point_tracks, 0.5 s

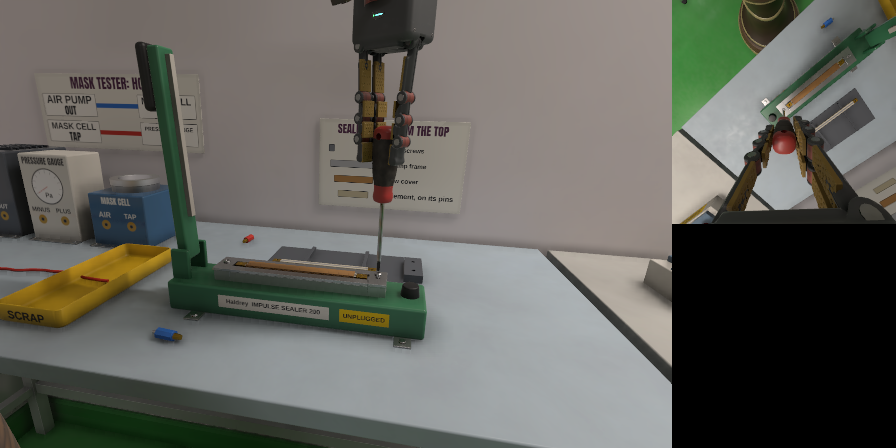R 63 -100 475, -3 96 29, -67 -24 70, 31. Base. Camera 296, 3 -96 -29
0: (389.9, 45.8, 0.440)
1: (398.3, 148.2, 0.457)
2: (368.8, 144.7, 0.493)
base: (0.000, 0.000, 0.000)

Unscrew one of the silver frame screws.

0: (389.3, 46.5, 0.445)
1: (379.5, 146.5, 0.471)
2: (385.1, 145.5, 0.488)
